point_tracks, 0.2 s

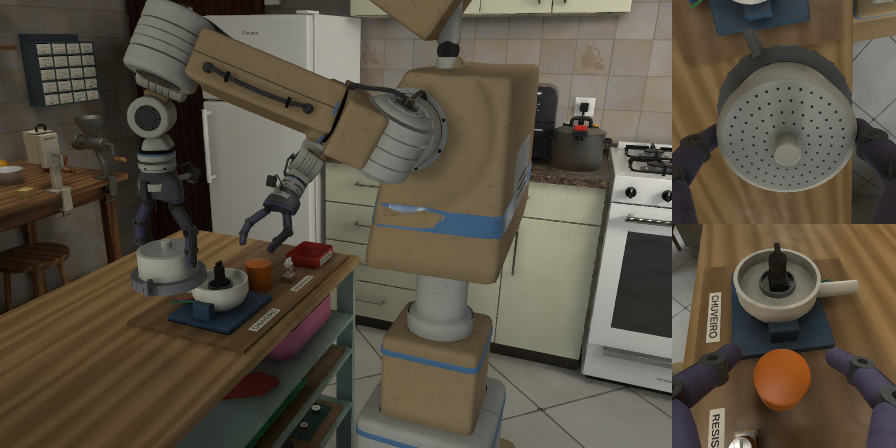R -177 43 1265, -44 79 -42, -83 -18 52, 66, tips 0 -42 146, 0 41 146. L -293 50 965, 0 95 32, 87 16 -47, 94, tips 0 58 146, 0 -53 147. Base. Camera 562, 0 -95 -32
0: (282.3, 201.1, 1.315)
1: (271.6, 246.0, 1.242)
2: (242.9, 238.5, 1.287)
3: (0.000, -0.042, 0.146)
4: (0.000, 0.041, 0.146)
10: (158.8, 184.3, 0.928)
11: (190.0, 257.8, 0.939)
12: (142.2, 245.8, 0.992)
13: (0.000, 0.058, 0.146)
14: (0.000, -0.053, 0.147)
base: (0.000, 0.000, 0.000)

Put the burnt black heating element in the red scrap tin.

0: (272.2, 188.9, 1.279)
1: (262.9, 234.8, 1.206)
2: (232.3, 227.9, 1.248)
10: (158.9, 184.0, 0.928)
11: (186.8, 256.6, 0.942)
12: (145.4, 246.3, 0.989)
13: (0.000, 0.043, 0.148)
14: (0.000, -0.030, 0.146)
